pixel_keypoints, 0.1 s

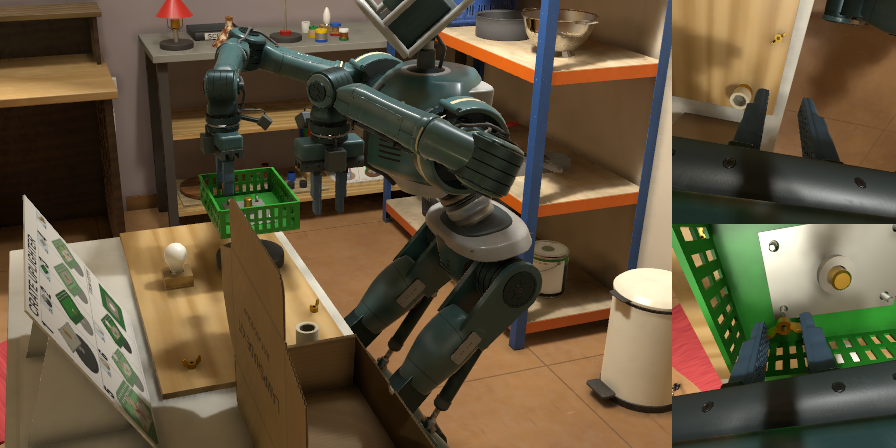R -226 -78 1746, -2 92 39, 40 36 -84, 31. L -13 -32 1479, -2 92 40, 95 -11 30, 30. Base. Camera 1522, 0 -92 -39

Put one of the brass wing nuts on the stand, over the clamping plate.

R388360501388439499394449503 L492372500
